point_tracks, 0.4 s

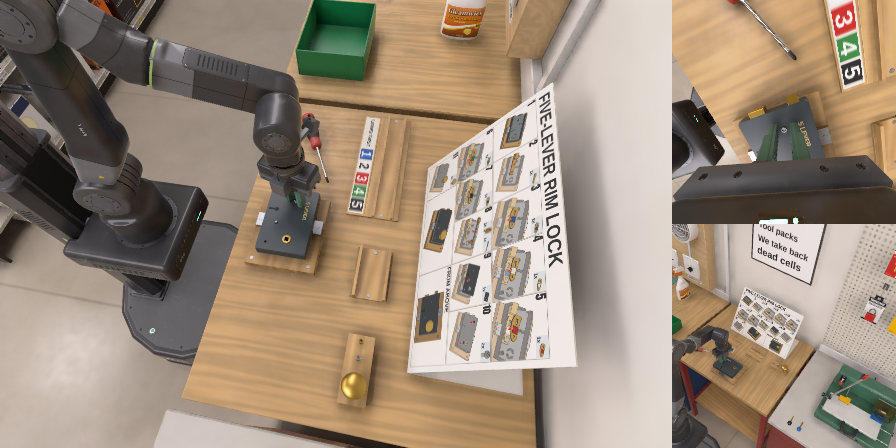R -85 -53 844, 4 47 88, 90 37 -24, 16. Base. Camera 1672, -4 -47 -88
0: (286.3, 163.7, 0.738)
1: (287.3, 194.8, 0.848)
2: (302.3, 200.8, 0.840)
base: (0.000, 0.000, 0.000)

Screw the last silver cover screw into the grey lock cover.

0: (287.8, 167.6, 0.708)
1: (286.6, 201.7, 0.816)
2: (306.0, 203.0, 0.813)
